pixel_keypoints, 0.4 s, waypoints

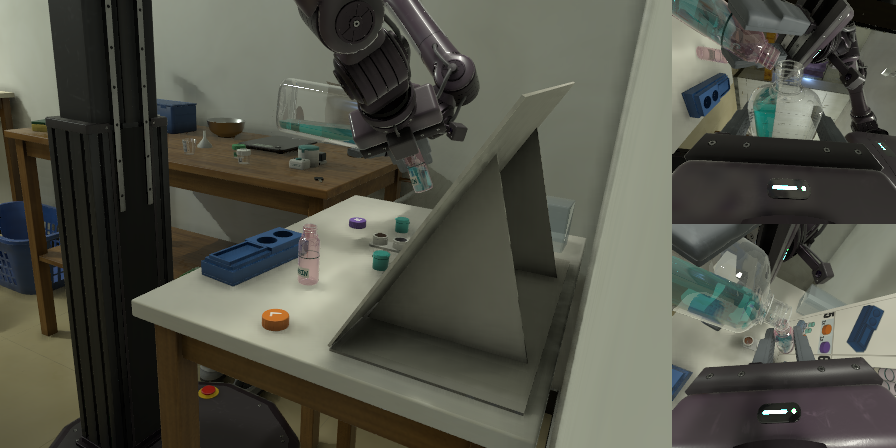R 111 -94 754, 35 38 85, 92 -30 -25, 26. L 38 -150 767, -61 20 -77, 12 -93 -34, 82. Base. Camera 289, 5 -95 -31

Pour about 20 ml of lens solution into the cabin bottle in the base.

R554331501569405496583398505 L566343502525303509523398499 B500500500
